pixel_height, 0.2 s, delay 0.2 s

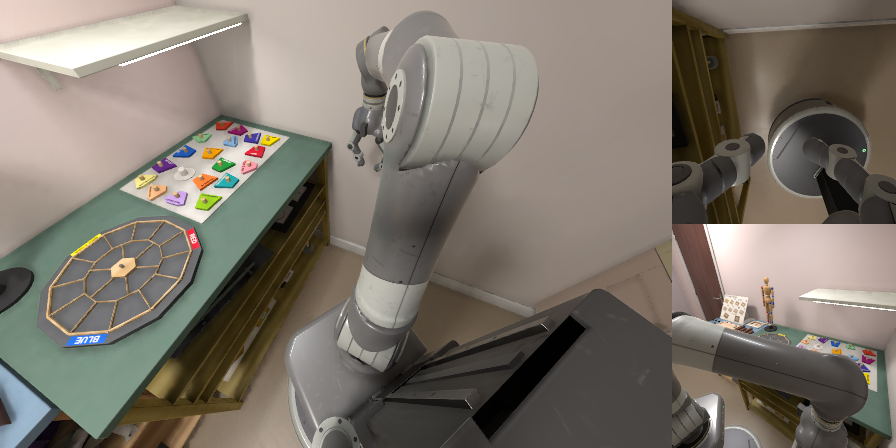R 106 444 589, 5 100 -3, 86 -5 -50, 33, tips 0 -29 176, 30 122 159, 0 27 178, -30 124 157. Base. Camera 557, 0 79 61, 100 0 0

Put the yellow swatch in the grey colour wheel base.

R368162113500500500501t500500500i500503498m500500500r500500500 B557500500
